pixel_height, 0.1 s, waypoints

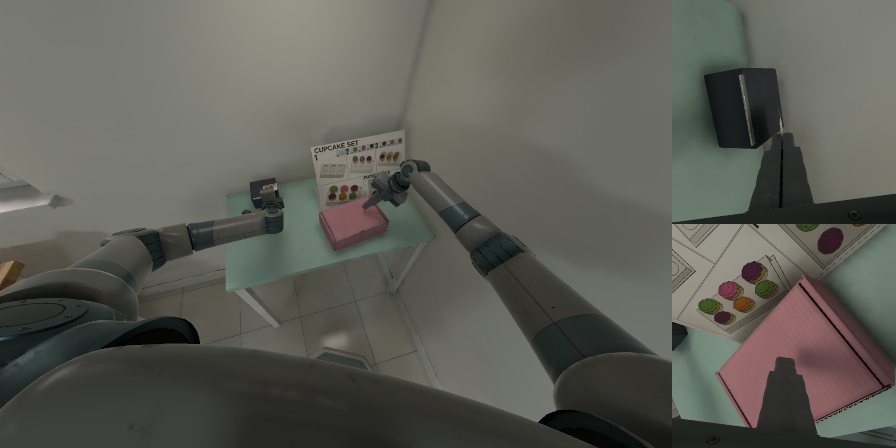R 122 697 585, -49 85 19, 76 52 -40, 0. L -275 686 656, -27 38 89, -11 -92 36, 0. Base. Head 11 54. Camera 824, 0 82 58, 100 0 0

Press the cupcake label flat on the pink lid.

R365201125504489495500 L294196147500502500499 B500500500 E499500
